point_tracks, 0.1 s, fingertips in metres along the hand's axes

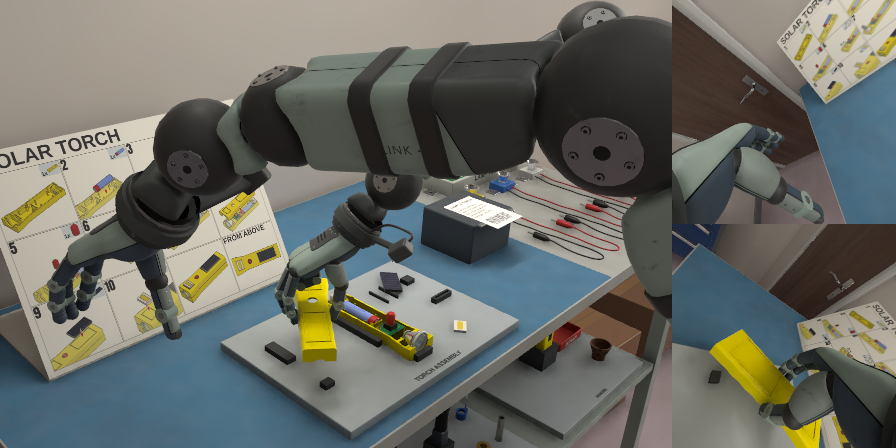R -29 115 968, -3 91 42, -99 2 -11, 36, tips 13 15 104, 20 63 105, 6 63 105, -8 36 47. L -187 81 659, -3 91 42, 93 19 -33, 81, tips 13 10 103, 18 -89 104, 3 -89 105, -11 -90 102. Base. Camera 602, 3 -90 -43
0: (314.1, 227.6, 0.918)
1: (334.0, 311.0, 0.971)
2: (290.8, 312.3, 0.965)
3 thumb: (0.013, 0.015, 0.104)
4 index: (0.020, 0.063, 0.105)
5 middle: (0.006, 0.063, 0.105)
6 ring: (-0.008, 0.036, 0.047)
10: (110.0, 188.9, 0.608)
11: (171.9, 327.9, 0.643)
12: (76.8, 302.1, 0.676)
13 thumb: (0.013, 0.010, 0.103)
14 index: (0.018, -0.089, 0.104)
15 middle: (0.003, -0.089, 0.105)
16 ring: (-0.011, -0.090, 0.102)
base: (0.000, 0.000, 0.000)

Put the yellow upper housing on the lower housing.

0: (323.2, 224.7, 0.926)
1: (336.1, 310.5, 0.972)
2: (305.5, 306.2, 0.979)
3 thumb: (0.014, 0.032, 0.101)
4 index: (0.019, 0.054, 0.104)
5 middle: (0.005, 0.055, 0.103)
10: (109.6, 189.3, 0.608)
11: (171.4, 328.3, 0.643)
12: (76.3, 302.5, 0.676)
